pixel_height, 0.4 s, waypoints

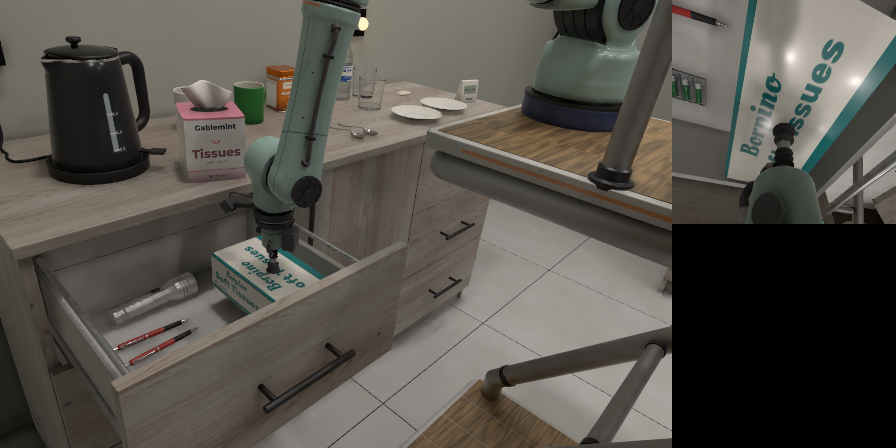R -77 482 719, 0 100 0, 22 0 98, 0. Camera 602, 3 47 88, 100 -7 0

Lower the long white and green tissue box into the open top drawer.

R272293069500500500500
